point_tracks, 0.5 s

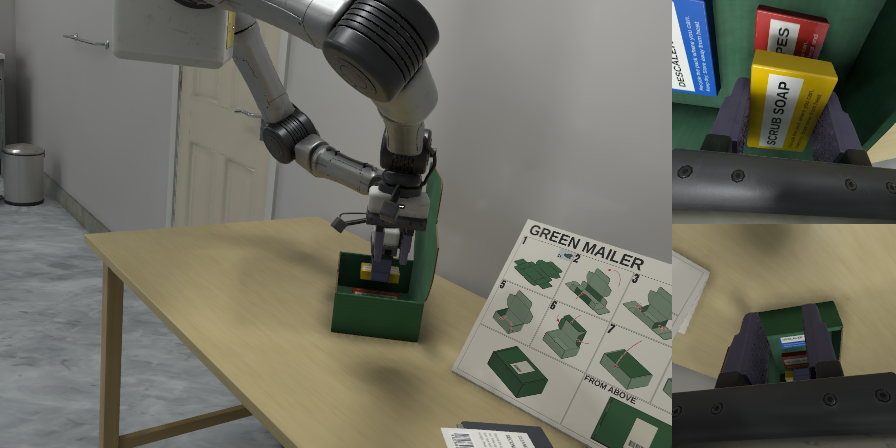R 90 48 1107, -12 96 27, -99 -12 1, 30. L 92 98 1425, -12 95 27, 4 -27 96, 50. Base. Camera 542, 11 -96 -27
0: (400.2, 180.8, 1.074)
1: (405.0, 253.9, 1.106)
2: (374.5, 250.2, 1.107)
10: (386.7, 215.1, 1.392)
11: (378.3, 264.1, 1.458)
12: (379.0, 275.3, 1.391)
base: (0.000, 0.000, 0.000)

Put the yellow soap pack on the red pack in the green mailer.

0: (400.4, 180.8, 1.074)
1: (405.2, 254.0, 1.106)
2: (374.7, 250.2, 1.106)
10: (384.0, 233.4, 1.402)
11: (375.9, 280.1, 1.476)
12: (376.6, 294.5, 1.394)
